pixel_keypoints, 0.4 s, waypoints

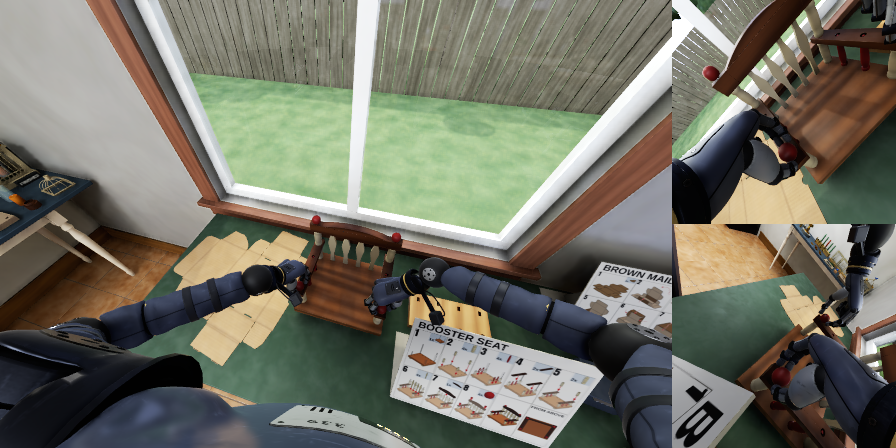R 141 260 700, 1 65 76, -100 3 -1, 29, tips 15 25 124, 24 69 125, 5 69 124, -10 42 59, -22 41 53. L -120 201 749, 1 65 76, -53 65 -55, 31, tips 15 -24 125, 24 -69 125, 6 -70 125, -10 -40 65, -22 -40 59. Base. Head 14 49. Camera 877, 0 -65 -76

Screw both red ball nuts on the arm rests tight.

R551600500550614520539636479t500499500i500500500m501501501r500500504l501498504 L457562501464602495460578508t500499500i500500500m500500500r500500501l501500500 B500500500 E500500
